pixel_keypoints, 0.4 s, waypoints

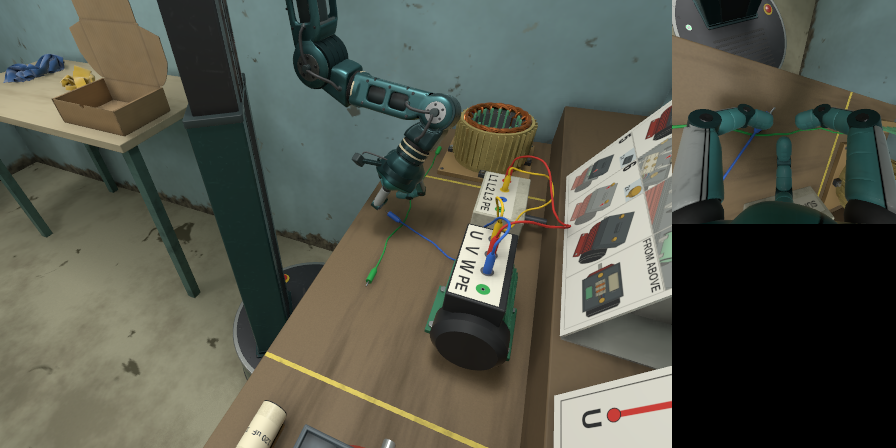R 123 -69 886, -10 37 92, 63 -69 35, 29, tips 0 -23 136, 20 11 136, -20 11 137. Base. Camera 1355, -5 -76 -65

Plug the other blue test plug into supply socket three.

R565423520541468518555445520t500501500i500500500m500500501
